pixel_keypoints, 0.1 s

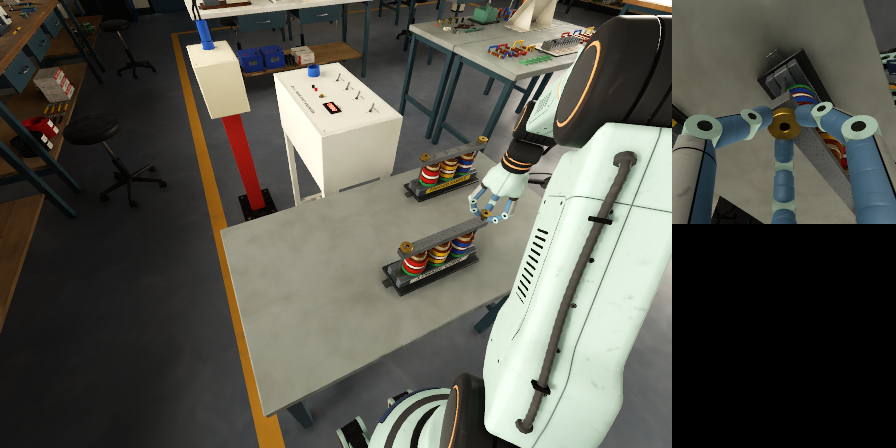R 394 -30 728, -1 65 76, -63 58 -51, 22, tips 0 -19 146, 17 9 146, -16 9 145. Base. Camera 709, 0 -65 -76

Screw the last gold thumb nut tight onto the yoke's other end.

R669430504650479498645488509t500511495i485490491m513493494
